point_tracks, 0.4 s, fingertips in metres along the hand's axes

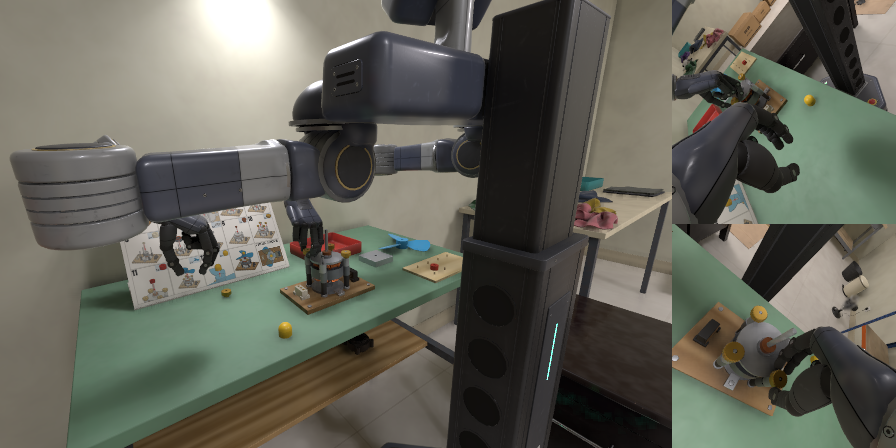R -72 66 815, -9 95 30, 57 29 -76, 25, tips 15 26 125, 24 66 125, 6 66 125, -10 41 66, -21 39 59. L -282 85 618, 1 97 26, -96 9 -27, 26, tips 15 -26 124, 24 -68 125, 6 -68 125, -10 -40 66, -22 -39 59. Base. Camera 388, -2 -97 -26
0: (309.8, 203.5, 0.779)
1: (302.6, 245.6, 0.833)
2: (311.4, 251.8, 0.798)
3 thumb: (0.015, 0.026, 0.125)
4 index: (0.024, 0.066, 0.125)
5 middle: (0.006, 0.066, 0.125)
6 ring: (-0.010, 0.041, 0.066)
7 little: (-0.021, 0.039, 0.059)
10: (181.9, 206.2, 0.587)
11: (177.4, 267.9, 0.612)
12: (203.2, 265.0, 0.624)
13 thumb: (0.015, -0.026, 0.124)
14 index: (0.024, -0.068, 0.125)
15 middle: (0.006, -0.068, 0.125)
16 ring: (-0.010, -0.040, 0.066)
17 little: (-0.022, -0.039, 0.059)
base: (0.000, 0.000, 0.000)

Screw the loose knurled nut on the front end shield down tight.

0: (309.9, 203.7, 0.778)
1: (303.2, 245.9, 0.831)
2: (310.9, 251.6, 0.801)
3 thumb: (0.015, 0.027, 0.124)
4 index: (0.024, 0.062, 0.125)
5 middle: (0.006, 0.062, 0.125)
10: (182.1, 206.0, 0.587)
11: (177.6, 267.7, 0.612)
12: (203.6, 264.8, 0.625)
13 thumb: (0.016, -0.026, 0.124)
